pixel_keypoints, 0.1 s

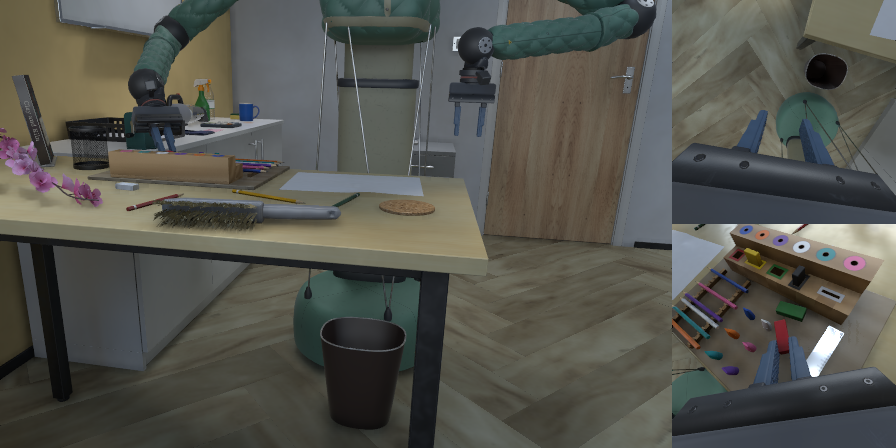R -412 -181 1227, 38 85 -37, -82 13 -56, 15. L 341 -239 1300, -3 96 28, -98 -7 17, 46. Base. Camera 958, 2 -96 -27

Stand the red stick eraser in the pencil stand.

R327307485341367482333364486 L635289500 B500500500
